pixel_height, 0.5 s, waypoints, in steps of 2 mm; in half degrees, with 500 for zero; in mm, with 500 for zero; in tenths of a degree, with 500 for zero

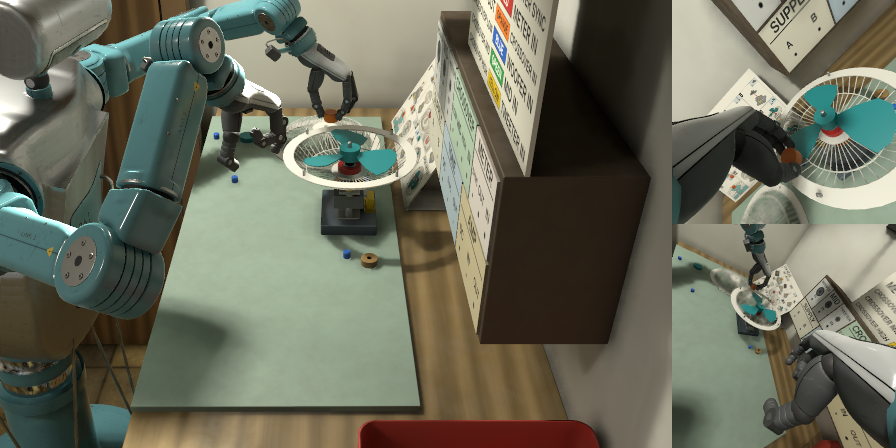R -110 527 980, 0 100 0, 71 0 71, 40, tips 15 9 115, 15 84 117, 6 44 74. L -3 663 1433, -1 100 0, -100 -1 5, 21, tips 15 -27 124, 24 -62 125, 7 -64 125. Base. Camera 1671, 0 54 84, 100 -1 0

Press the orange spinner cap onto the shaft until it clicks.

R254157572500500500499t500500500m500500500 L349123510501514499486t501488497i499507498m500505498 B500500500
